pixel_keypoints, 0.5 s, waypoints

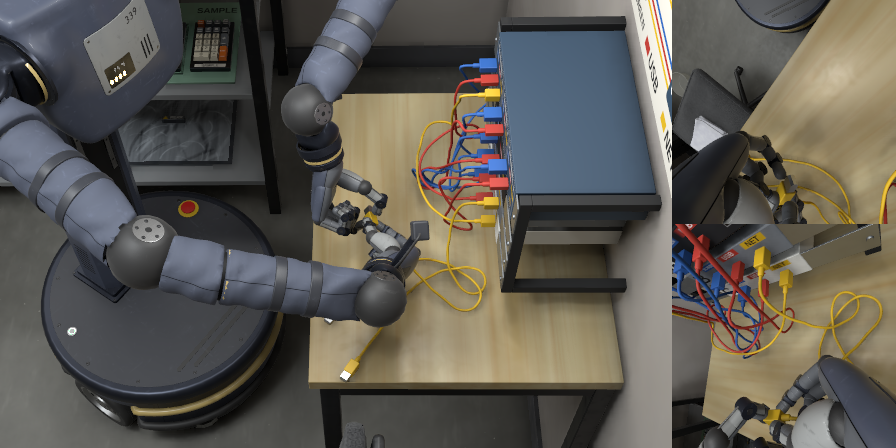R 56 2 1543, -44 -56 71, 74 22 64, 0, tips 15 38 123, 16 59 125, 6 44 68, -9 40 61, -21 39 54. L 58 0 1552, 79 57 22, 56 -55 -61, 13, tips 19 -27 108, 21 -66 108, 7 -44 65, -10 -42 58, -22 -41 53. Camera 1394, -3 -55 -84

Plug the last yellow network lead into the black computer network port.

R575570500530498499542504501t505532484i507468483m500501496r500501496l500501497 L450405492521462492507483494t498502499i497498500m500501508r500501507l500501505
